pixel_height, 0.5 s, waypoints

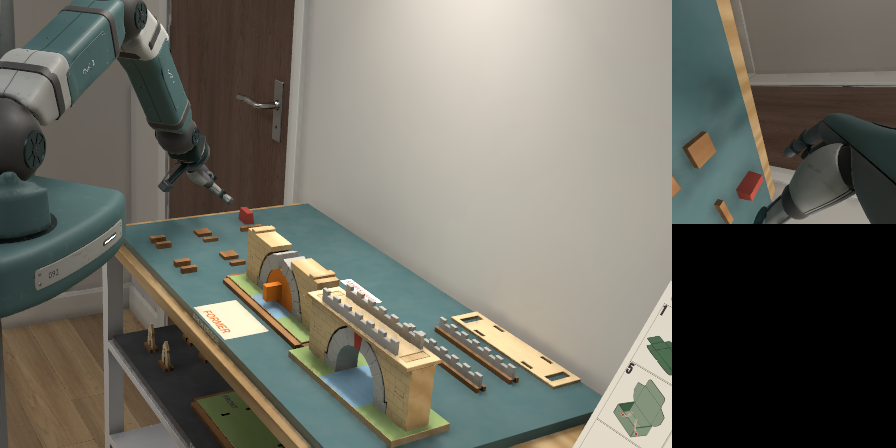R -198 624 1842, 60 73 33, -47 0 88, 60, tips 15 -5 125, 15 97 126, 6 43 74. Base. Camera 732, 2 35 94, 100 -7 0

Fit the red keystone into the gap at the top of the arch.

R231198071500500499484t500510500i500487500m500500501 B500500500
